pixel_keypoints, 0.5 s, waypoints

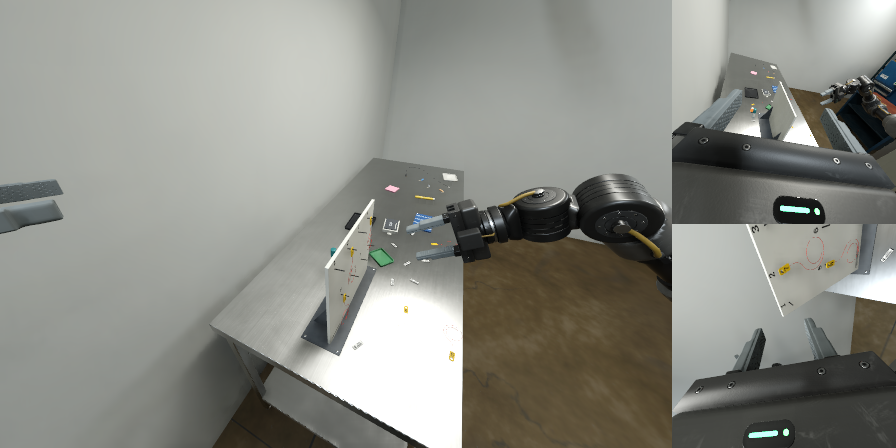R 174 40 479, -85 27 46, 41 87 26, 56. L -340 -29 261, 67 -32 67, 74 30 -61, 110. Base. Camera 733, 0 -82 -58

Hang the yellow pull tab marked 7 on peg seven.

R621514566561514621570561540 L079515499 B500500500
